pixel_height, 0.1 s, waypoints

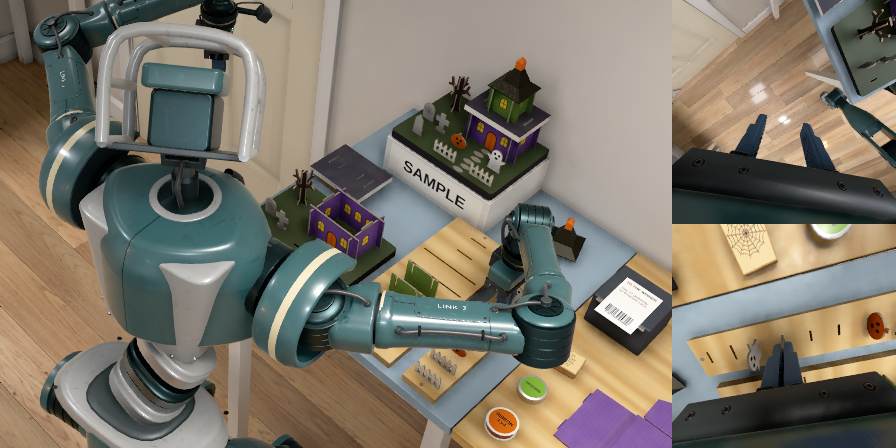R 422 1284 1099, 0 100 0, -70 0 -72, 2. L -128 1122 1506, 0 100 -1, -1 -1 -100, 48. Base. Camera 1320, 6 71 70, 100 -9 0

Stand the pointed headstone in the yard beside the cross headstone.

R507290072500499500498 L218073198501501500500 B500501499
